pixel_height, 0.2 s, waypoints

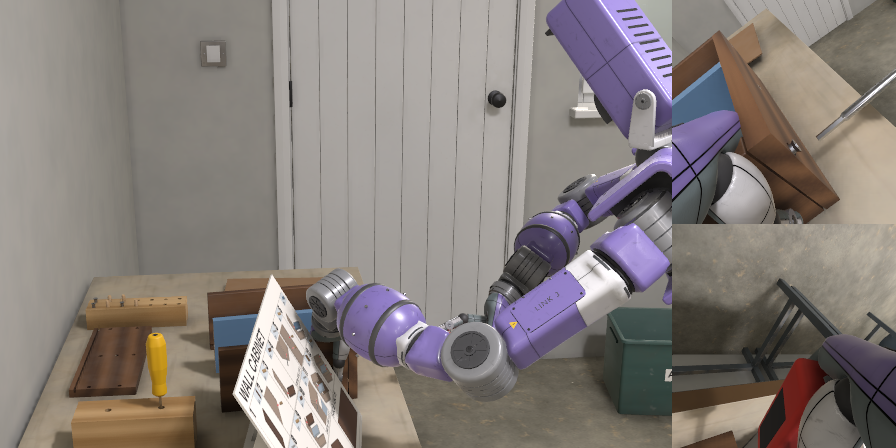R 194 715 1555, -97 19 -14, 23 69 -68, 35, tips 2 20 122, 20 67 125, 4 73 126, -15 65 121. L -5 755 1502, 1 100 -6, 14 -6 -99, 10, tips 14 -31 124, 20 -57 124, 4 -56 124, -12 -55 121. Base. Camera 791, 0 29 96, 100 1 0

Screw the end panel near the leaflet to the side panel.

R448345076499500499484t516550477i500472488m501482494r503495499 L339389017499501500490t503474490i500512495m501506497r500503499 B500500500
